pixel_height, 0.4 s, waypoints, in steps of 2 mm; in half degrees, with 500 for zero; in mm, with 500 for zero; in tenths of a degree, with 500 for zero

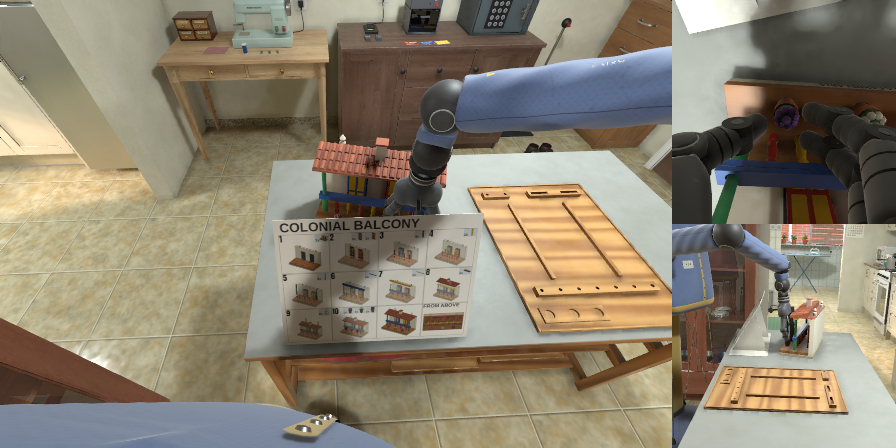R 194 616 536, 1 99 14, -98 -1 19, 32, tips 0 -28 176, 15 27 178, -15 26 178. Base. Camera 1480, 0 76 65, 100 0 0

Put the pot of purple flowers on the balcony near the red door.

R405221434500500500513t500491500i500509500m500509500 B500501500
